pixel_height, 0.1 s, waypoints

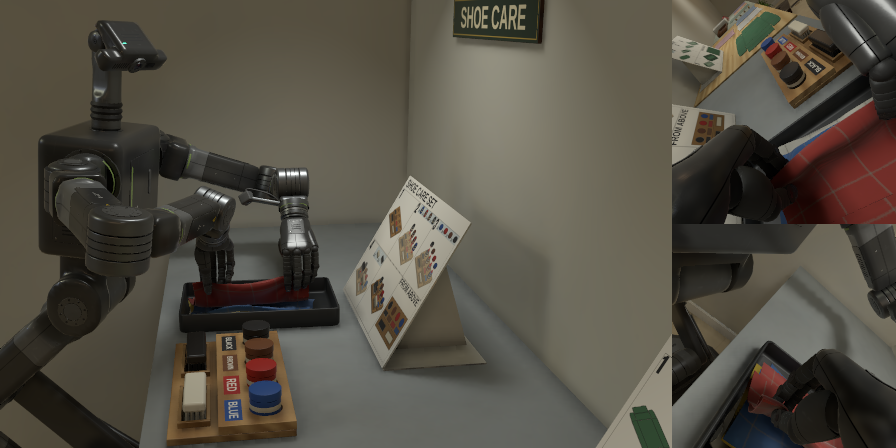R -264 536 1530, -1 100 3, -16 -3 99, 0, tips 14 39 124, 21 54 126, 4 55 126, -12 49 122, -28 50 109. L -94 540 1558, 0 100 -2, -16 1 99, 1, tips 15 -39 124, 21 -55 126, 4 -55 125, -13 -50 122, -27 -52 110. Base. Camera 602, 0 25 97, 100 0 0

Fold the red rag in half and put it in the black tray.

R207297049500504500500t502501499i500500499m500500500r500500500l500502500 L291293047500500500499t500498499i500501499m500501499r500500500l500499500 B500500500
